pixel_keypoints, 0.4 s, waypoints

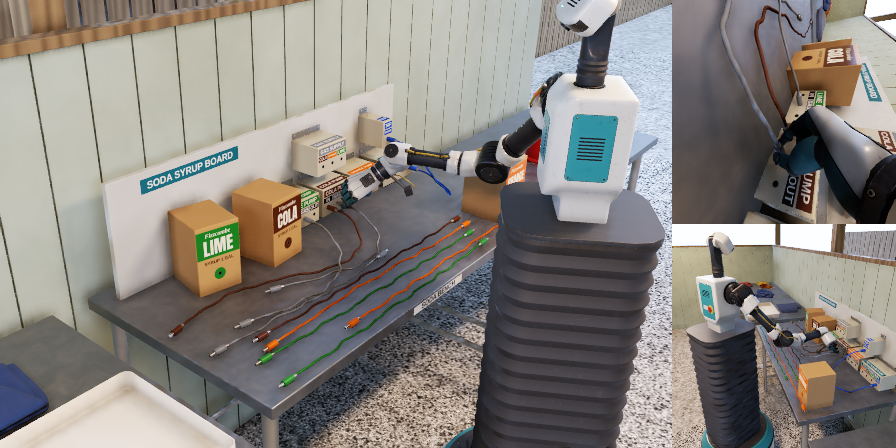R 33 -62 2370, -52 47 71, -64 34 -70, 3, tips 15 34 124, 17 59 126, 7 45 62, -10 43 56, -22 42 51. Base. Camera 1053, 1 -90 -44

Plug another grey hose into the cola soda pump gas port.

R529441501509468500507470502t502514496i502486495m500500501r500499500l501499501 B500500500
